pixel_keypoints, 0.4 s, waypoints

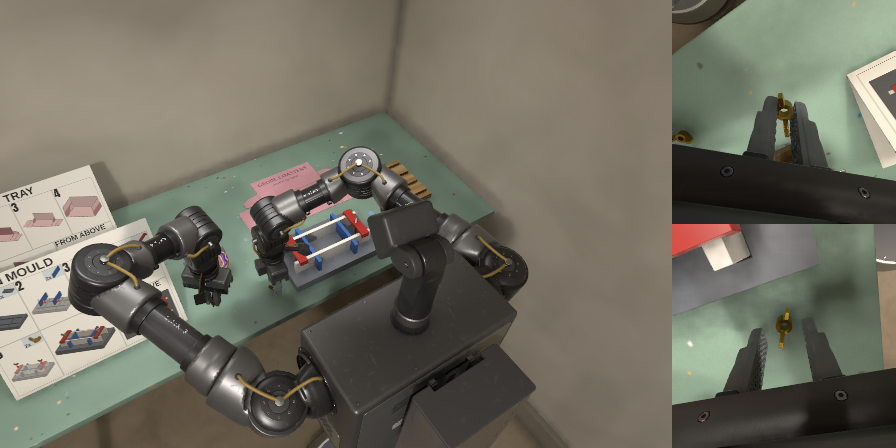R -169 164 1405, -4 66 75, 44 69 -58, 34. L -315 194 1302, -4 66 75, -98 -16 9, 14. Base. Camera 1197, 3 -66 -75

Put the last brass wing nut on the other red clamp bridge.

R436553510436581509442603509 L370570500373611499380612500 B500500500
